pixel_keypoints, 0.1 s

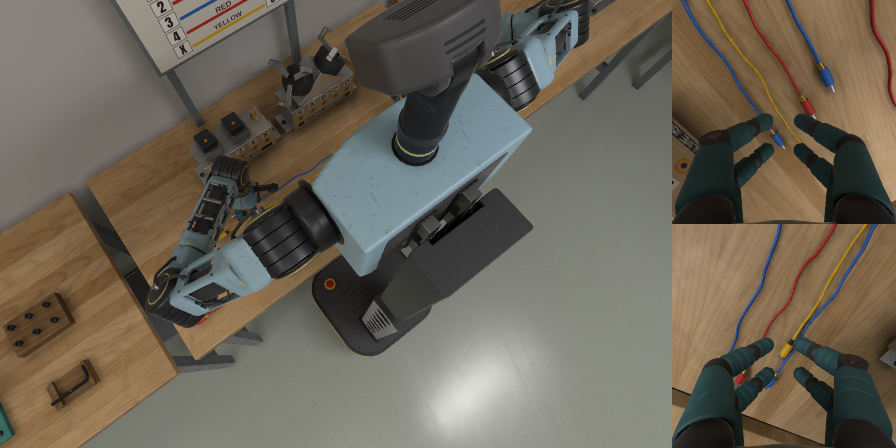R 217 -365 1223, 1 31 95, -93 -36 12, 20, tips 19 -18 130, 19 19 130, -19 19 130, -19 -19 130. L -235 -49 1135, 1 31 95, 7 95 -31, 21, tips 19 18 130, 19 -19 130, -19 -19 130, -19 19 130. Base. Camera 1147, -1 -30 -95

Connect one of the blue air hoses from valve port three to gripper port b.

R581272515581317512567306515t500497501i500502501m500502501r500498501 L404445515416481513412458515t500502501i500498501m500498501r500502501 B500500500
